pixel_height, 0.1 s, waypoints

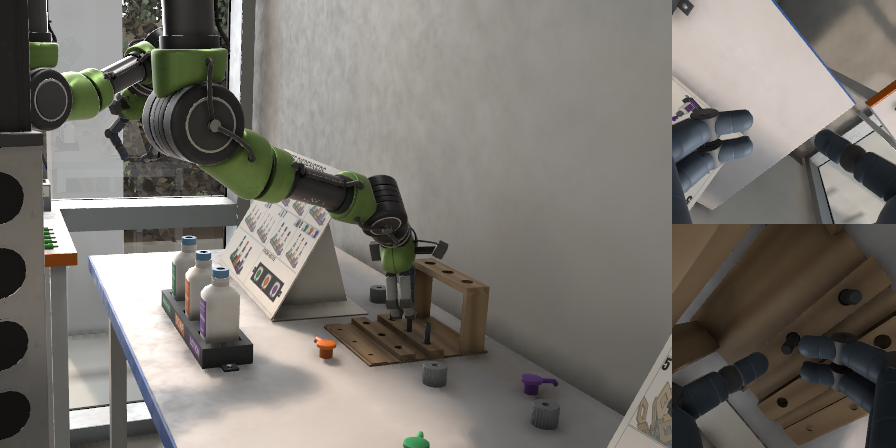R 145 412 1286, 23 96 17, -22 22 -95, 22, tips 0 -20 130, 12 19 130, -12 19 131. L -406 222 1617, 0 100 0, -90 0 43, 45, tips 0 32 130, 12 -31 131, -12 -31 131. Base. Camera 464, 1 20 98, 100 -5 0

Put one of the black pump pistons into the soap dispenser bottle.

R406320033499500500501t500500499i500500500m500500500 L135160242500500500499t500500500i500500499m500500499 B500500500
